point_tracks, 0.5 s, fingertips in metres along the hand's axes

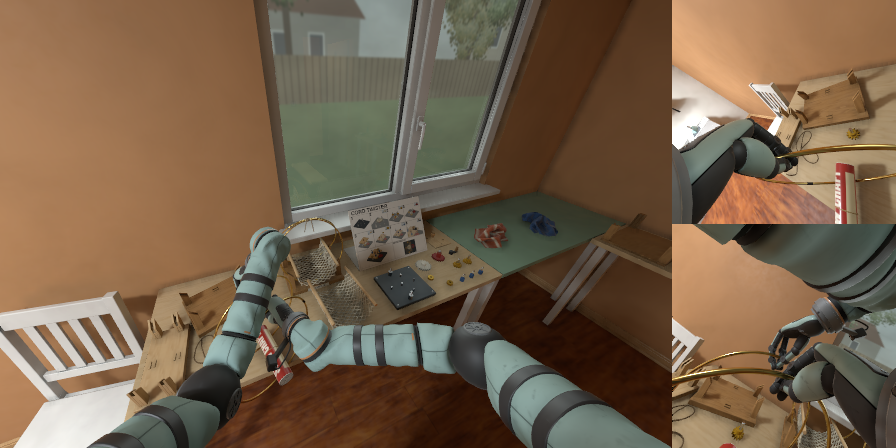R -185 234 609, -59 45 67, -35 -89 29, 0, tips 11 48 99, 17 35 102, 3 37 104. L -236 188 668, 6 83 56, 99 1 -12, 0, tips 10 -43 102, 18 -40 104, 3 -44 106. Base. Head 0 32. Camera 1580, 0 -84 -54
0: (283.9, 303.5, 0.528)
1: (264.4, 317.4, 0.606)
2: (262.4, 309.7, 0.612)
3 thumb: (0.011, 0.048, 0.099)
4 index: (0.017, 0.035, 0.102)
5 middle: (0.003, 0.037, 0.104)
10: (239.6, 258.0, 0.600)
11: (255.0, 289.6, 0.666)
12: (248.3, 289.3, 0.669)
13 thumb: (0.010, -0.043, 0.102)
14 index: (0.018, -0.040, 0.104)
15 middle: (0.003, -0.044, 0.106)
base: (0.000, 0.000, 0.000)
head: (0.000, 0.559)

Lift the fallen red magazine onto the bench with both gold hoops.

0: (283.7, 303.5, 0.527)
1: (264.3, 317.5, 0.605)
2: (262.2, 309.7, 0.611)
3 thumb: (0.016, 0.060, 0.092)
4 index: (0.016, 0.025, 0.097)
5 middle: (0.004, 0.031, 0.100)
10: (239.3, 257.9, 0.599)
11: (254.8, 289.6, 0.665)
12: (248.1, 289.2, 0.668)
13 thumb: (0.010, -0.053, 0.098)
14 index: (0.017, -0.035, 0.102)
15 middle: (0.004, -0.037, 0.103)
base: (0.024, 0.020, -0.047)
head: (0.002, 0.561)
